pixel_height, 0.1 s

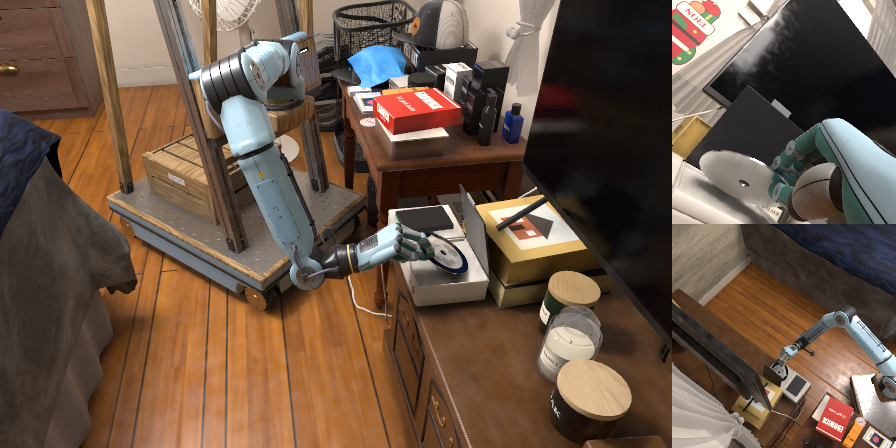R 177 676 820, 92 40 2, 40 -92 1, 0, tips 15 40 124, 24 52 125, 6 53 125, -10 42 56, -22 42 51. Camera 778, 0 59 80, 100 0 0

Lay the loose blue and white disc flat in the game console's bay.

R426257089500501500500t502512496i497493497m500493496r500499501l500500500
